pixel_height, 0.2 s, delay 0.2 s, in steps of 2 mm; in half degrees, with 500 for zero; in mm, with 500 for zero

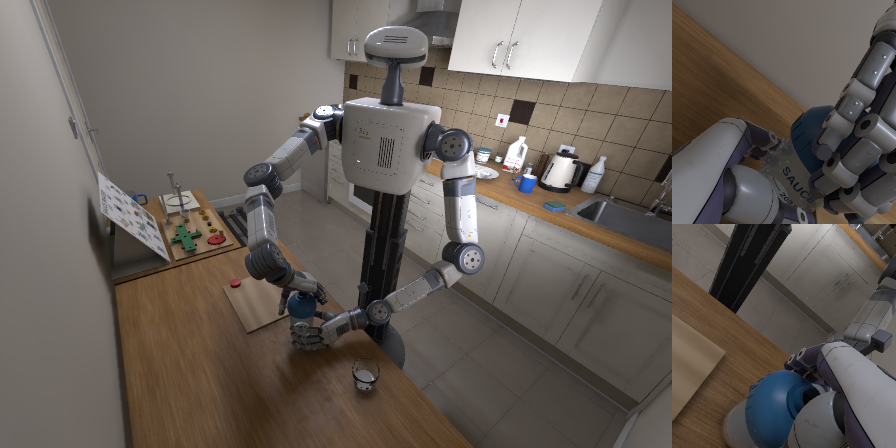R -72 638 639, -2 100 -3, 81 3 58, 96, tips 15 -11 123, 21 105 124, 4 105 125, -13 105 122, -28 103 103. L -61 703 633, -88 24 41, 43 0 90, 60, tips 18 -12 128, 26 -88 129, 2 -88 132, -12 -104 121, -28 -102 103. Camera 1620, 2 50 87, 100 -5 0

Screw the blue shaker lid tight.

R299302491501497501500t500500500m500501500r500499500l500499500 L303320458500500500485t503461493i498522500m499514499r500501500l500500500
